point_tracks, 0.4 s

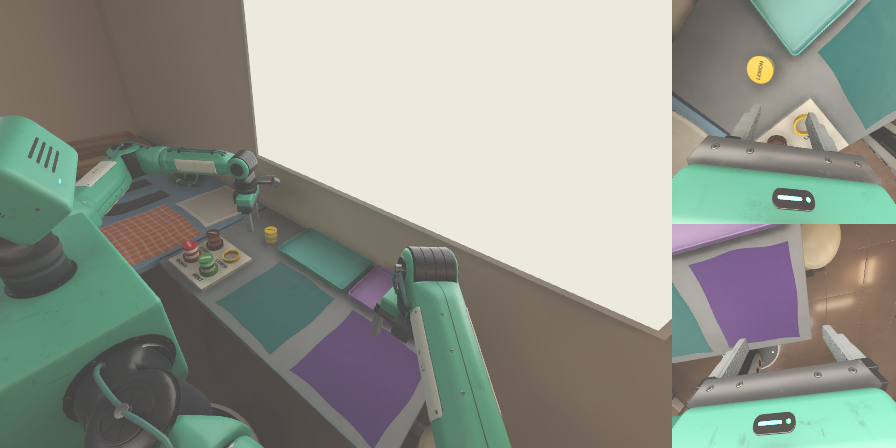R 130 241 590, -6 82 57, 76 41 -51, 110. L -282 -8 1029, -1 82 57, -1 57 -82, 67. Base. Camera 725, 5 -82 -57
0: (414.4, 306.3, 0.522)
1: (374.2, 327.6, 0.623)
2: (432.5, 368.8, 0.557)
10: (246.3, 189.4, 0.960)
11: (248.6, 228.2, 0.993)
12: (254.7, 213.7, 1.064)
base: (0.000, 0.000, 0.000)

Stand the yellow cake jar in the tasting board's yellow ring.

0: (414.8, 306.5, 0.522)
1: (374.4, 327.7, 0.624)
2: (432.8, 369.0, 0.558)
10: (266.6, 190.5, 1.018)
11: (266.5, 227.2, 1.051)
12: (271.3, 212.8, 1.124)
